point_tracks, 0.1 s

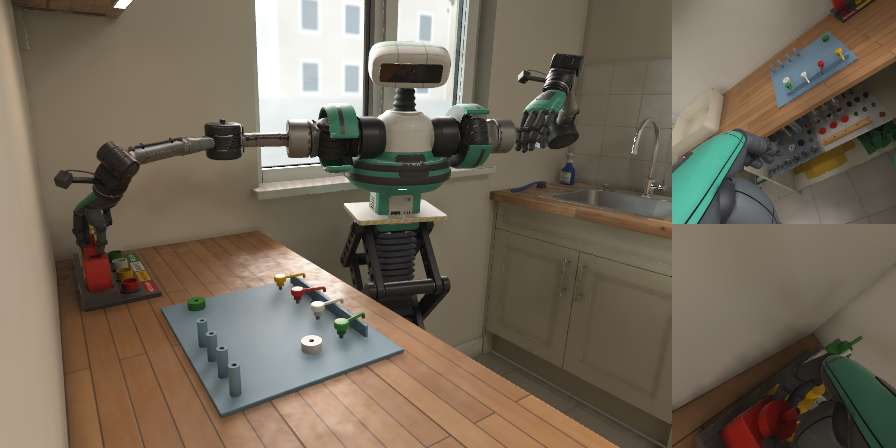R -533 50 999, -1 97 26, -84 -15 52, 31, tips 15 24 124, 24 71 125, 6 70 125, -10 43 56, -22 41 51. L 491 -197 1132, -1 97 26, 75 -17 64, 96, tips 15 12 123, 21 -106 124, 4 -106 125, -13 -107 122, -28 -104 102. Base. Camera 438, 0 -97 -26
0: (86.2, 191.9, 0.968)
1: (99.8, 247.5, 0.985)
2: (86.9, 243.4, 1.012)
3: (0.015, 0.024, 0.124)
4: (0.024, 0.071, 0.125)
5: (0.006, 0.070, 0.125)
6: (-0.010, 0.043, 0.056)
7: (-0.022, 0.041, 0.051)
10: (537.2, 94.2, 1.101)
11: (542.1, 142.8, 1.169)
12: (519.9, 145.4, 1.095)
13: (0.015, 0.012, 0.123)
14: (0.021, -0.106, 0.124)
15: (0.004, -0.106, 0.125)
16: (-0.013, -0.107, 0.122)
17: (-0.028, -0.104, 0.102)
base: (0.000, 0.000, 0.000)

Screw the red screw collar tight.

0: (86.1, 192.1, 0.968)
1: (98.0, 247.1, 0.989)
2: (88.7, 244.2, 1.008)
3: (0.016, 0.030, 0.123)
4: (0.023, 0.068, 0.124)
5: (0.006, 0.067, 0.124)
6: (-0.011, 0.043, 0.056)
7: (-0.021, 0.041, 0.051)
10: (537.3, 94.3, 1.100)
11: (542.2, 142.9, 1.168)
12: (520.0, 145.5, 1.094)
